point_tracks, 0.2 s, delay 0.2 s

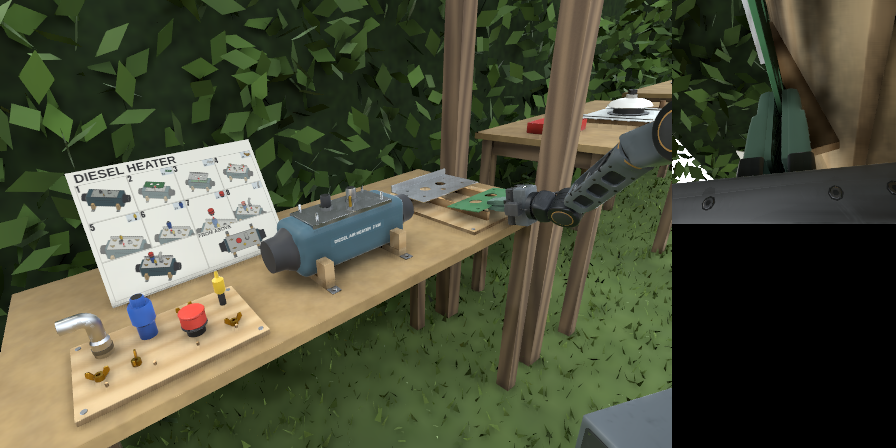R 437 -56 1024, -55 -9 83, 19 95 24, 3. Base. Camera 429, -8 -91 -40
0: (538.0, 205.1, 0.924)
1: (493.7, 198.6, 1.021)
2: (494.5, 206.8, 1.026)
base: (0.000, 0.000, 0.000)

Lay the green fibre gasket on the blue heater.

0: (536.3, 188.0, 0.900)
1: (491.2, 184.5, 0.998)
2: (492.0, 191.8, 1.002)
